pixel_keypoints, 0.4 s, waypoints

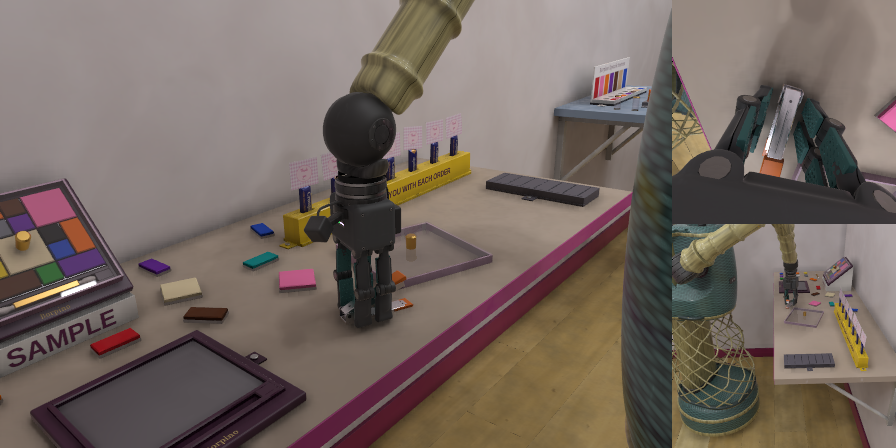R 37 104 763, 4 94 35, -42 -30 86, 38. Base. Camera 388, -5 -93 -35

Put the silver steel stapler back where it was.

R525489501533624513520607489 B500500500
